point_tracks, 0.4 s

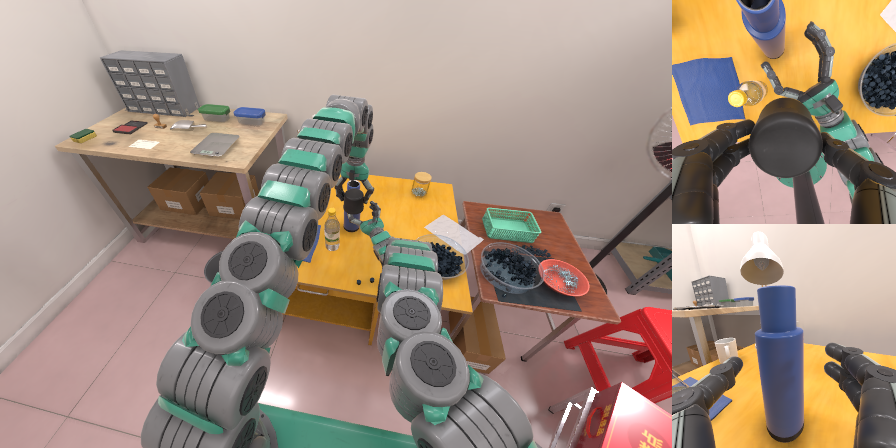R 104 -64 1167, -34 -66 67, 94 -24 24, 90, tips 0 -54 145, 12 53 147, -12 53 147. L 62 -93 987, 0 71 70, 95 22 -23, 64, tips 0 43 145, 12 -39 146, -12 -38 146. Camera 942, 0 -71 -70
0: (372.0, 226.9, 1.086)
1: (347.5, 210.8, 1.153)
2: (371.6, 204.9, 1.180)
3: (0.000, -0.054, 0.145)
4: (0.012, 0.053, 0.147)
5: (-0.012, 0.053, 0.147)
10: (353.9, 167.7, 0.903)
11: (364.0, 199.0, 0.977)
12: (341.1, 194.3, 0.996)
13: (0.000, 0.043, 0.145)
14: (0.012, -0.039, 0.146)
15: (-0.012, -0.038, 0.146)

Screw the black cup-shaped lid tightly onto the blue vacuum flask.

0: (370.0, 227.4, 1.087)
1: (345.6, 211.3, 1.154)
2: (369.8, 205.4, 1.181)
10: (354.2, 165.0, 0.895)
11: (361.3, 191.8, 0.989)
12: (343.9, 197.1, 0.968)
13: (0.000, 0.009, 0.136)
14: (0.012, -0.011, 0.140)
15: (-0.012, -0.010, 0.140)
